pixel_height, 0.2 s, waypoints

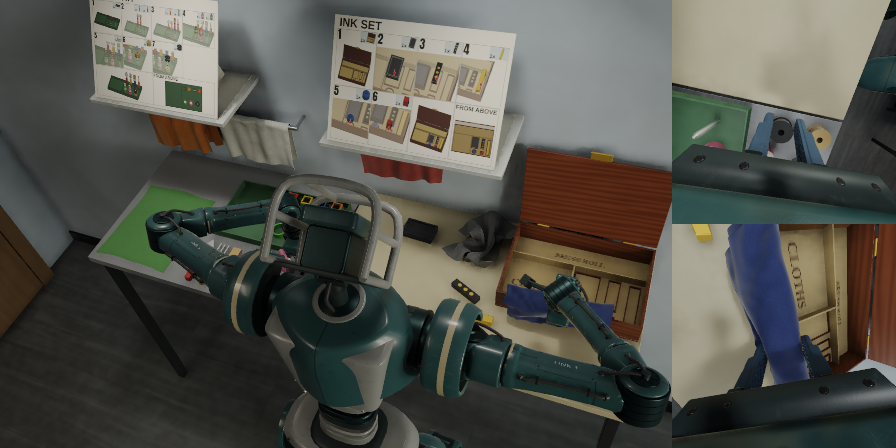R 338 1401 899, 18 88 43, 35 -47 81, 47. L -277 1416 1118, 14 99 -5, -40 1 -92, 29. Base. Camera 1512, -11 75 65, 99 15 0

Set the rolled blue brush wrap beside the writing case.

R570313093513500494498 L311259096 B500500500
